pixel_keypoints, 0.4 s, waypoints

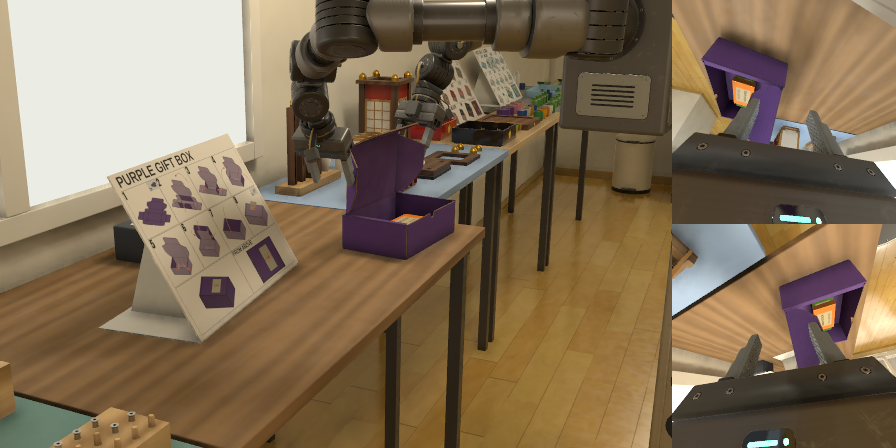R 174 -176 1988, -32 94 -14, 76 17 -62, 67. L -6 -97 1712, 21 70 68, -91 -11 39, 66. Base. Camera 546, 0 -96 -27

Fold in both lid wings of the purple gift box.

R589332493554392487585399484 L493371505488425511529430510 B500500500
